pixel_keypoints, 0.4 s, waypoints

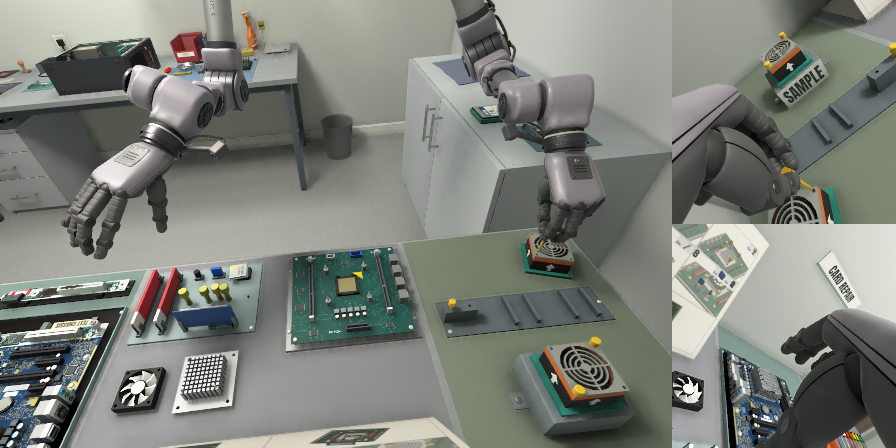R -310 18 522, -25 91 34, -32 25 -92, 96, tips 15 -12 123, 26 105 124, 5 106 125, -16 106 122, -40 102 103. L 372 12 609, 5 78 62, 1 -62 78, 2, tips 15 -40 123, 21 -57 124, 5 -57 124, -12 -42 56, -28 -39 51. Base. Camera 536, -7 -75 -65

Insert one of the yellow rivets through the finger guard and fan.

R301402499 L728421509703506502708514509t501487495i499504499m500506497r500500500l500500500 B500500500
